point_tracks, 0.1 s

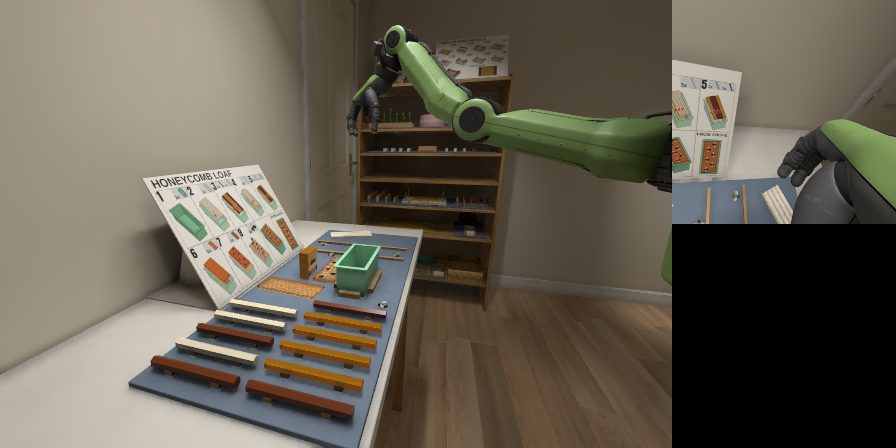R 76 -262 871, -4 100 7, -62 -8 78, 66, tips 15 6 124, 24 87 125, 6 88 125, -10 40 66. Base. Camera 330, -1 -97 -25
0: (364.7, 82.9, 0.862)
1: (373.9, 125.3, 0.837)
2: (352.1, 130.1, 0.904)
3: (0.015, 0.006, 0.124)
4: (0.024, 0.087, 0.125)
5: (0.006, 0.088, 0.125)
6: (-0.010, 0.040, 0.066)
base: (0.000, 0.000, 0.000)

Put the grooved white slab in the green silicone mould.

0: (369.3, 101.3, 0.906)
1: (376.9, 141.9, 0.878)
2: (358.3, 145.7, 0.950)
3: (0.015, 0.007, 0.124)
